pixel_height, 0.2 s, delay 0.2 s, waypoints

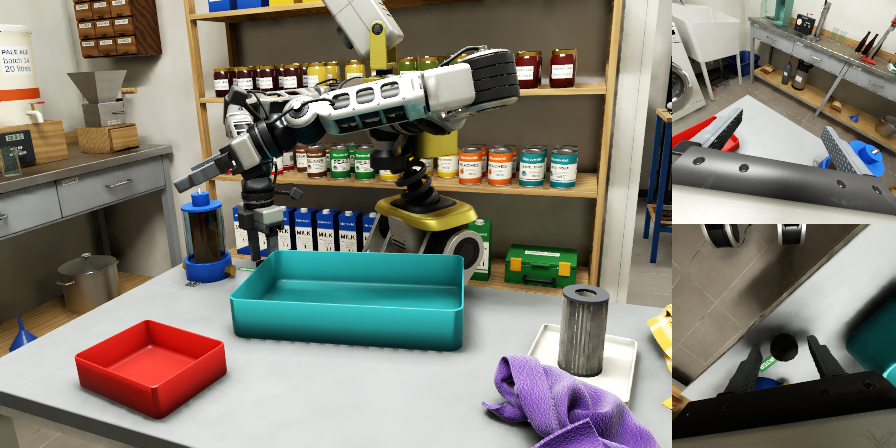R -174 396 1105, 0 100 0, 62 0 -78, 64. L -245 166 882, -92 39 -3, -3 0 100, 110. Base. Camera 421, -1 28 96, 100 5 0

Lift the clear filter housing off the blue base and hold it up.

R258202150500500500499 L191176255500499500500 B500500500
